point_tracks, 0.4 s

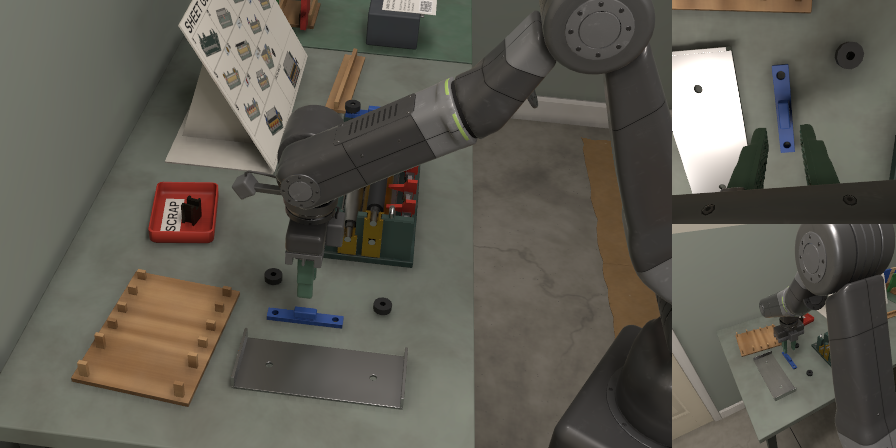R -40 77 1214, -5 78 63, 11 -62 78, 27. Base. Camera 901, 5 -78 -63
0: (309.1, 210.0, 1.139)
1: (303.5, 290.9, 1.195)
2: (308.3, 267.8, 1.232)
base: (0.000, 0.000, 0.000)

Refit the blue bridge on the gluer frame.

0: (307.6, 234.0, 1.164)
1: (302.2, 312.1, 1.221)
2: (306.9, 288.9, 1.258)
